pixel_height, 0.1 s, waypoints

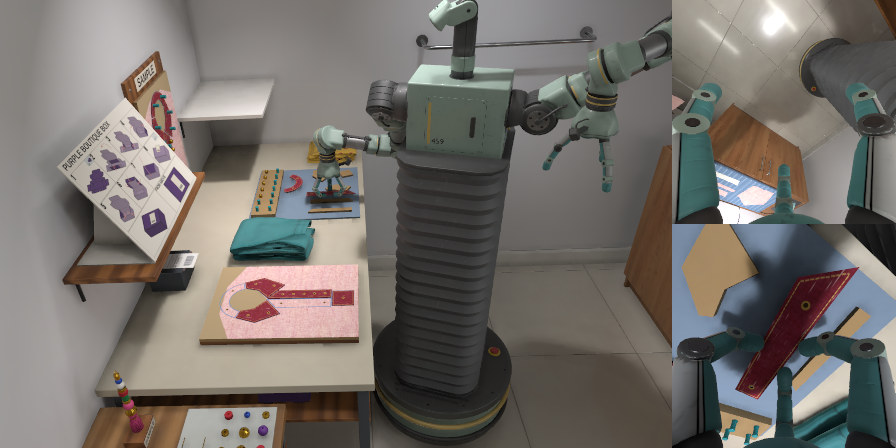R -78 1030 1780, 0 100 0, 1 0 -100, 40, tips 0 -32 134, 22 13 132, -21 13 132. L 539 592 1088, 0 100 0, -94 0 34, 142, tips 0 82 147, 71 -41 147, -71 -41 147. Base. Camera 1073, -3 55 84, 100 5 0

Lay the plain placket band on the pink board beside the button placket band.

R320186089500471500486t500504498i498498498m501498499 L584168481 B501500500
